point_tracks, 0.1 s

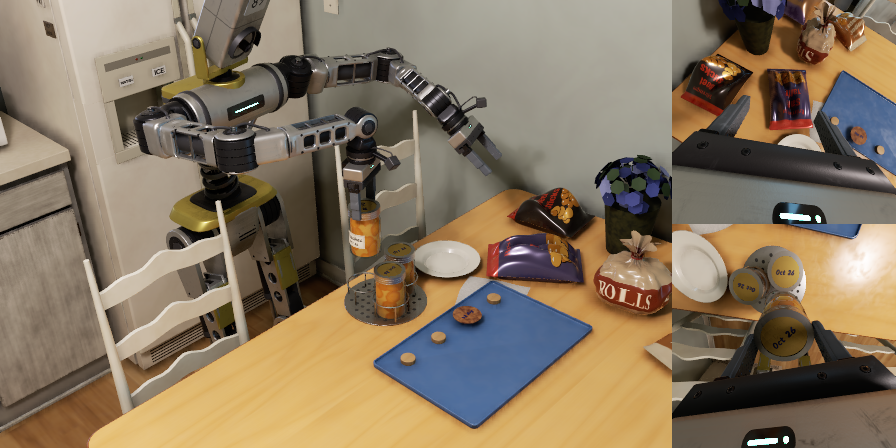R 65 -41 1817, 6 87 50, -41 47 -78, 75. L 398 -158 2000, 68 72 8, -42 48 -77, 90. Base. Camera 1148, -6 -87 -50
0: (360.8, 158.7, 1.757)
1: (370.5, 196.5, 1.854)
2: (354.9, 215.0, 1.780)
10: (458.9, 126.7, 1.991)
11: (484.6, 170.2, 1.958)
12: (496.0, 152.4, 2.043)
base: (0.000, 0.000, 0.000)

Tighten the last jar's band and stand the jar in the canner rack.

0: (360.6, 157.7, 1.756)
1: (369.6, 196.4, 1.849)
2: (355.5, 213.1, 1.782)
10: (458.7, 126.6, 1.991)
11: (484.4, 170.1, 1.958)
12: (495.8, 152.2, 2.043)
base: (0.000, 0.000, 0.013)
